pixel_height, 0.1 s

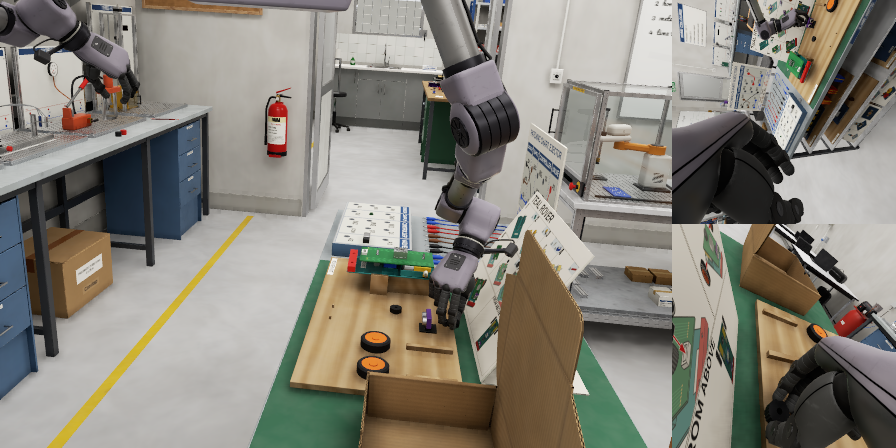R 274 554 1093, -2 100 -3, -59 -3 -80, 18, tips 14 29 124, 22 63 126, 5 61 125, -12 41 58, -27 38 53. L -477 166 1321, -10 76 64, -99 -11 -2, 24, tips 15 -27 124, 22 -66 125, 5 -67 125, -11 -40 66, -27 -38 59. Base. Camera 597, 2 31 95, 100 -6 0

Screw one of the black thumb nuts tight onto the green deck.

R451301072500503500485t503516496i499491497m500495498r500500499l500501499 L114094431500500500501t500500500i500500500m500499500r500500500l500500500 B500500500
